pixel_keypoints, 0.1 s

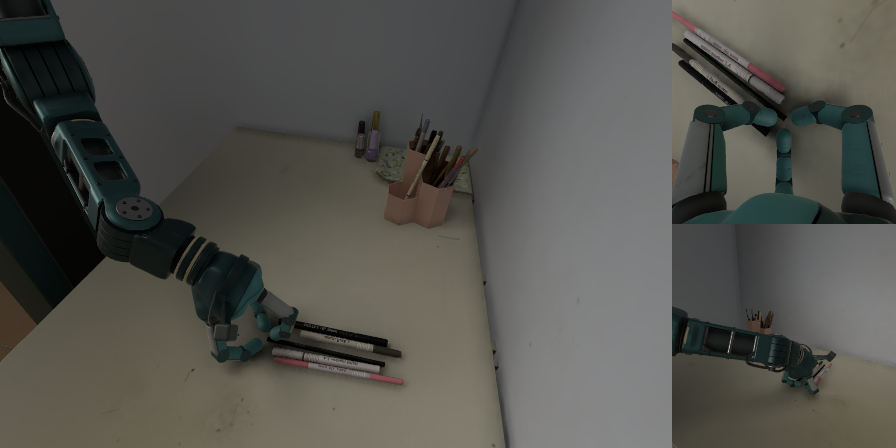R -100 169 529, 38 76 53, -90 17 39, 20, tips 0 -18 136, 16 9 136, -16 9 136. Camera 479, 5 -77 -64

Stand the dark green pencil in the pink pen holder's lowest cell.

R395591502450672500425674503t500500500i501500500m499500500
